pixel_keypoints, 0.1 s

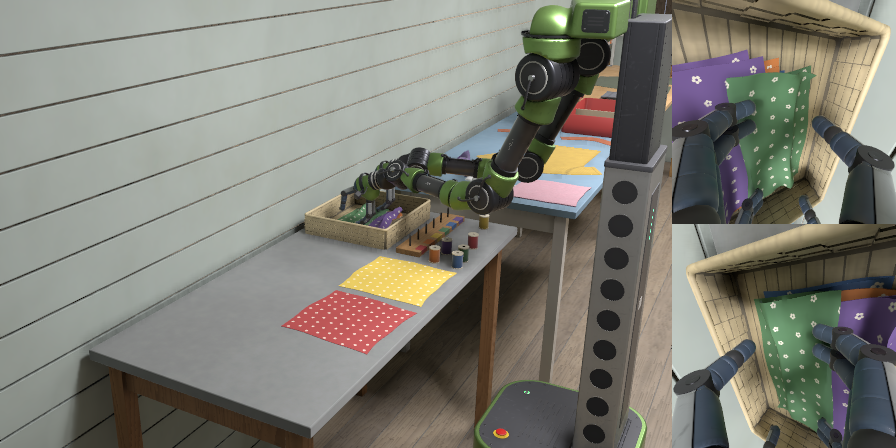R 126 -83 2632, -42 73 54, 75 62 -25, 60, tips 0 -39 145, 12 38 146, -12 38 146. L 52 -33 2500, -42 73 55, -74 -62 25, 59, tips 0 39 145, 12 -37 146, -12 -38 147. Base. Camera 897, -1 -94 -35

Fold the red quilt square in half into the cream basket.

R556425496530452497550476496t500500500i500500500m500500500 L537443498511472498531497497t500500500i500499500m500500500 B500500500
